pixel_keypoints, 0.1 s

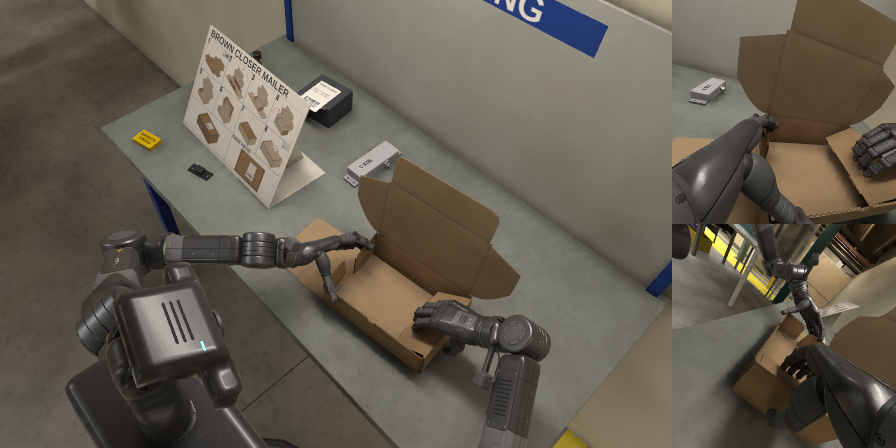R 201 238 1133, -20 46 86, -78 -61 15, 61, tips 15 9 124, 21 85 126, 4 84 125, -12 85 122, -28 87 109. L 39 110 1204, 70 68 23, -54 71 -46, 96, tips 21 30 113, 23 -121 113, 11 -122 113, -14 -124 111, -29 -116 93. Base. Camera 1107, 0 -60 -80

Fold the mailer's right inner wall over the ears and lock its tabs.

R616641507611688505582655506t500500500i500498501m500500500r500500500l500500500 L479521509504605508530548509t494496502i499500500m493500501r501504502l500500499 B500500500
